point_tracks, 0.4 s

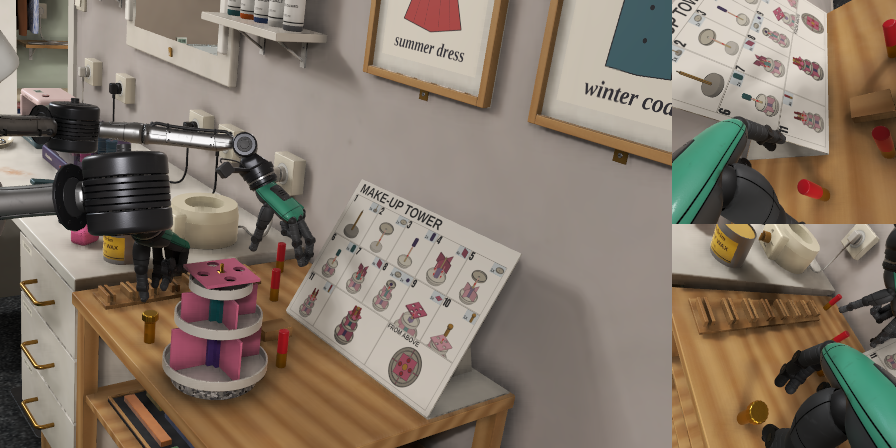R -316 109 1403, -12 94 32, 26 -28 92, 40, tips 15 19 124, 23 74 125, 7 75 125, -10 40 66, -22 39 59. L -115 57 1630, -12 94 31, -90 -23 37, 96, tips 15 10 124, 23 -104 125, 6 -104 125, -10 -40 66, -21 -39 60. Base. Camera 1432, 11 -94 -32
0: (154.5, 220.8, 1.365)
1: (142.9, 292.8, 1.375)
2: (159.4, 280.5, 1.431)
3: (0.015, 0.019, 0.124)
4: (0.023, 0.074, 0.125)
5: (0.007, 0.075, 0.125)
6: (-0.010, 0.040, 0.066)
7: (-0.022, 0.039, 0.059)
10: (283.2, 194.1, 1.592)
11: (252.4, 244.4, 1.651)
12: (303.2, 258.7, 1.608)
13: (0.015, 0.010, 0.124)
14: (0.023, -0.104, 0.125)
15: (0.006, -0.104, 0.125)
16: (-0.010, -0.040, 0.066)
17: (-0.021, -0.039, 0.060)
base: (0.000, 0.000, 0.000)

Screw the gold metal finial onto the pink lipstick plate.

0: (153.6, 223.4, 1.368)
1: (142.4, 295.3, 1.379)
2: (158.7, 282.8, 1.434)
6: (-0.010, 0.040, 0.065)
7: (-0.021, 0.040, 0.059)
10: (283.1, 193.9, 1.591)
11: (252.4, 244.1, 1.650)
12: (303.1, 258.4, 1.608)
13: (0.015, 0.010, 0.123)
15: (0.006, -0.103, 0.125)
